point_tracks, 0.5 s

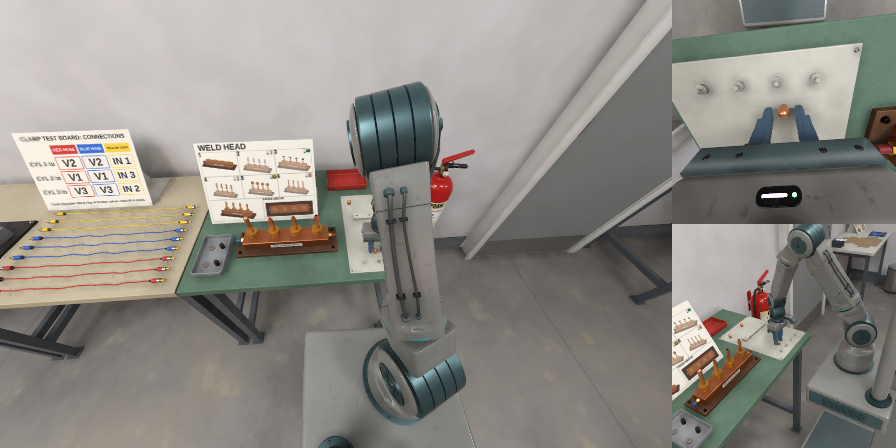R 141 86 786, 0 65 76, -100 5 -4, 30. Base. Head -2 50. Camera 678, 0 -65 -76
0: (380.5, 225.8, 0.695)
1: (382.3, 247.2, 0.787)
2: (368.1, 248.0, 0.785)
base: (0.000, 0.000, 0.000)
head: (-0.043, 0.866)

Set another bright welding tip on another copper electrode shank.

0: (380.2, 226.9, 0.699)
1: (377.8, 248.2, 0.791)
2: (372.2, 248.6, 0.790)
head: (-0.041, 0.866)
